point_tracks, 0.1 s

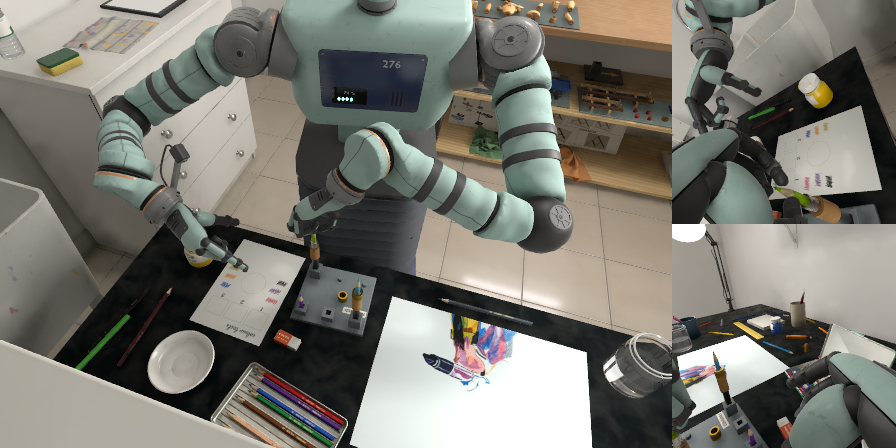R -161 33 680, 74 26 63, 28 73 -63, 61, tips 13 -11 103, 13 89 104, 5 36 62. L -40 18 740, 0 65 76, 97 -20 17, 6, tips 15 -26 91, 15 -53 92, 5 -37 63. Base. Camera 1457, 0 -66 -75
0: (164.9, 224.3, 0.605)
1: (234.1, 225.0, 0.706)
2: (240.6, 262.2, 0.655)
3: (0.013, -0.011, 0.103)
4: (0.013, 0.089, 0.104)
5: (0.005, 0.036, 0.062)
10: (309.9, 184.8, 0.649)
11: (319.9, 231.8, 0.742)
12: (305.7, 234.7, 0.737)
13: (0.015, -0.026, 0.091)
14: (0.015, -0.053, 0.092)
15: (0.005, -0.037, 0.063)
base: (0.000, 0.000, 0.000)

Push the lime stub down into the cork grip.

0: (164.9, 224.3, 0.605)
1: (234.1, 225.0, 0.706)
2: (240.6, 262.3, 0.655)
5: (0.005, 0.037, 0.061)
10: (309.9, 184.7, 0.649)
11: (318.4, 232.1, 0.741)
12: (307.3, 234.4, 0.738)
13: (0.015, -0.031, 0.090)
14: (0.015, -0.048, 0.092)
